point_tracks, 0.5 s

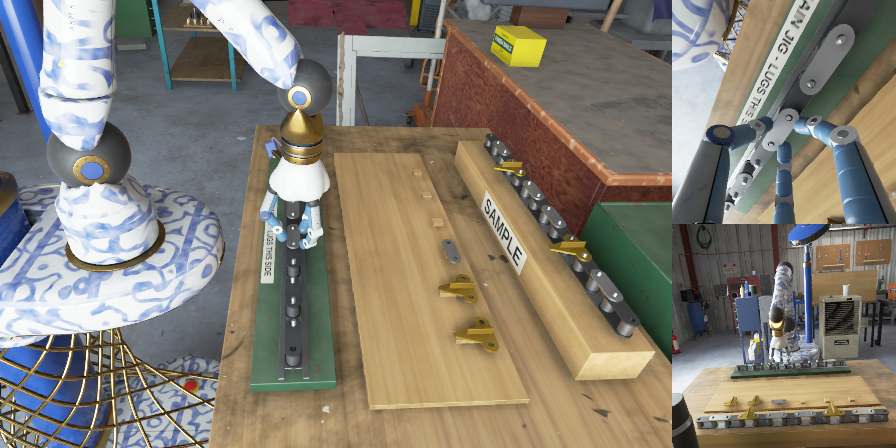R -65 16 760, -9 79 61, 99 2 12, 27, tips 0 -23 147, 18 11 146, -18 11 146. Base. Camera 533, 5 -80 -60
0: (299.5, 171.2, 0.687)
1: (282.0, 232.4, 0.757)
2: (310.4, 232.9, 0.763)
3: (0.000, -0.023, 0.147)
4: (0.018, 0.011, 0.146)
5: (-0.018, 0.011, 0.146)
base: (0.000, 0.000, 0.000)

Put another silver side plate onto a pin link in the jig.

0: (299.4, 171.5, 0.687)
1: (281.5, 232.6, 0.757)
2: (310.9, 233.2, 0.763)
3: (0.000, -0.024, 0.147)
4: (0.019, 0.012, 0.146)
5: (-0.019, 0.010, 0.146)
